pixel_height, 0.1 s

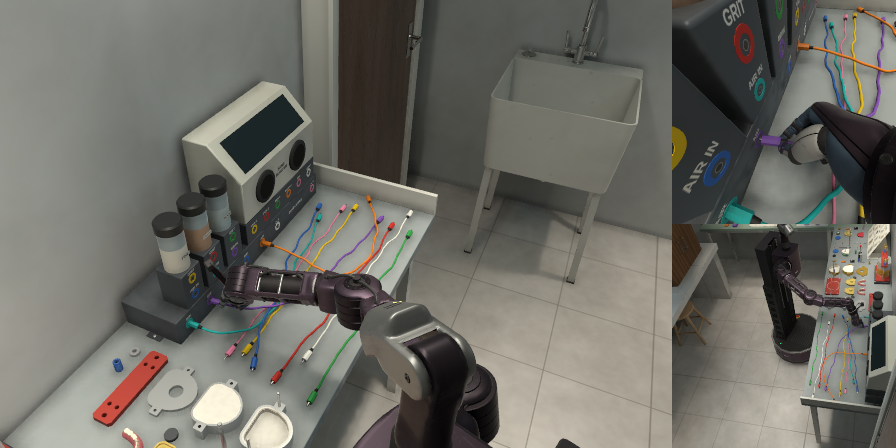R -270 972 924, -64 77 3, 44 34 83, 0, tips 9 43 101, 12 56 107, 6 38 53, -9 36 47, -18 35 43. Base. Camera 1012, 0 62 79, 100 0 0

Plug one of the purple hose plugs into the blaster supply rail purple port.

R211303046501497503501t507519489i507462482m500500499r500500500l500500500 B500500500
